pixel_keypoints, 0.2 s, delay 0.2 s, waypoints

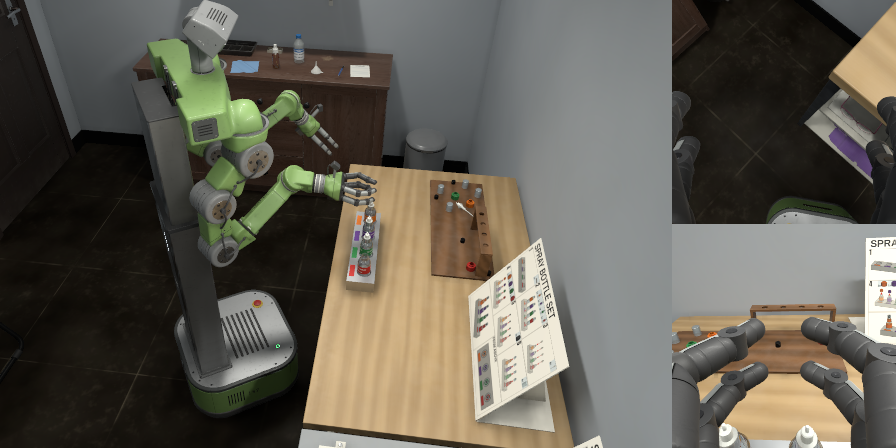R 111 -105 1727, 99 13 2, -7 65 -75, 25, tips 18 -20 147, 18 20 147, -18 20 147, -18 -21 147. L -55 -329 2163, 47 41 78, 56 55 -62, 126, tips 18 74 147, 18 -74 147, -18 -74 147, -18 74 147. Base. Camera 1254, 2 -76 -65

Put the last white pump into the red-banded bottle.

R498441500535442502535457498t500500500i500500500m500501500r500500500 L470349500495387500475362500t500500500i500500500m500500500r500500500 B512490545
